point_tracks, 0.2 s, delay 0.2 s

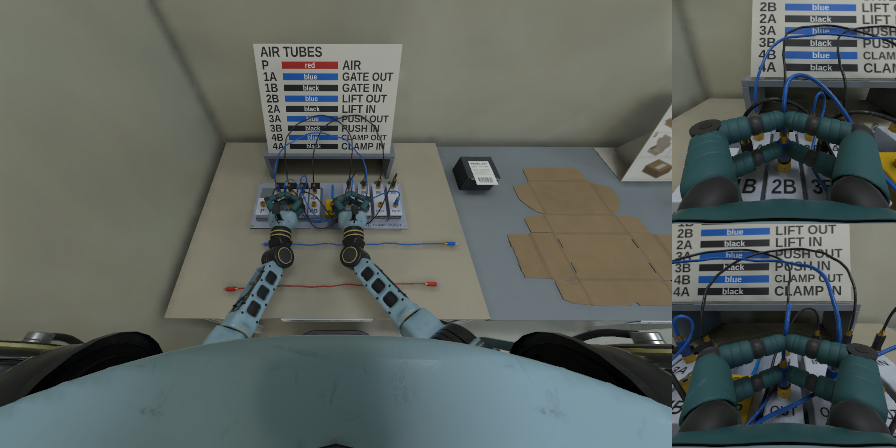R 46 -97 727, -4 -87 49, 100 -3 2, 0, tips 19 -5 110, 19 7 110, -19 9 109, -19 -9 109. L -159 -97 727, 0 -87 49, 100 0 0, 0, tips 19 6 108, 19 -6 108, -19 -9 110, -19 10 110. Base. Head 0 60. Camera 682, 0 -50 -87
0: (351.8, 225.4, 0.668)
1: (346.0, 192.8, 0.727)
2: (352.3, 192.7, 0.727)
3: (0.019, -0.005, 0.110)
4: (0.019, 0.007, 0.110)
5: (-0.019, 0.009, 0.109)
6: (-0.019, -0.009, 0.109)
10: (281.1, 225.4, 0.667)
11: (288.6, 192.7, 0.727)
12: (282.4, 192.7, 0.727)
13: (0.019, 0.006, 0.108)
14: (0.019, -0.006, 0.108)
15: (-0.019, -0.009, 0.110)
16: (-0.019, 0.010, 0.110)
base: (0.000, 0.000, 0.000)
head: (0.001, 1.051)

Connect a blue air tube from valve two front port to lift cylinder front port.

0: (351.9, 227.5, 0.680)
1: (346.2, 195.5, 0.740)
2: (352.3, 195.3, 0.740)
3: (0.019, 0.007, 0.099)
4: (0.019, -0.011, 0.093)
5: (-0.019, -0.008, 0.094)
6: (-0.019, 0.007, 0.094)
10: (282.2, 227.5, 0.681)
11: (289.6, 195.4, 0.741)
12: (283.5, 195.4, 0.741)
13: (0.019, -0.002, 0.102)
14: (0.019, 0.006, 0.098)
15: (-0.019, 0.006, 0.097)
16: (-0.019, -0.006, 0.097)
head: (-0.002, 1.051)
